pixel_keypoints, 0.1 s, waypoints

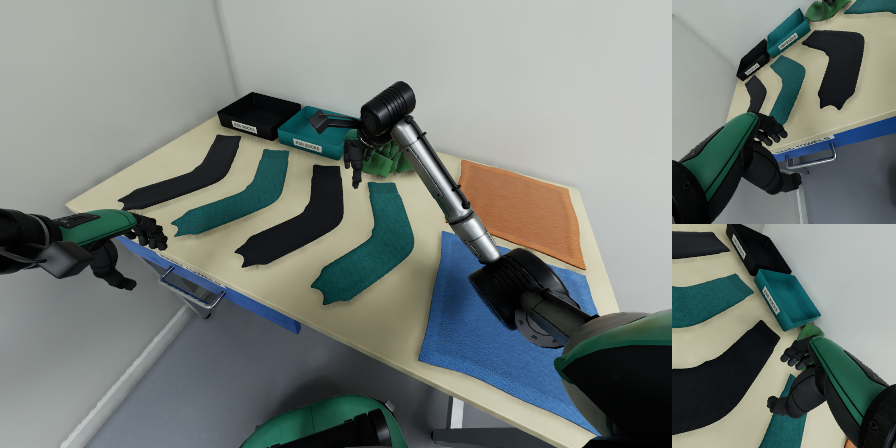R 39 -121 573, -4 65 75, -14 -75 64, 59, tips 15 11 124, 21 84 126, 4 85 125, -12 85 122, -27 87 109. L -317 63 399, -5 64 76, -14 75 -64, 59, tips 15 -10 124, 21 -84 125, 4 -84 125, -12 -85 122, -28 -87 109. Base. Head -15 40. Camera 1248, 4 -65 -76

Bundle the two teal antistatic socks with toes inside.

R528351515525440509519408517t500499500i500500500m500499500r500500500l500501500 L288484503315590501349526506t500501500i500500500m500500500r500500500l500499500 B500500500
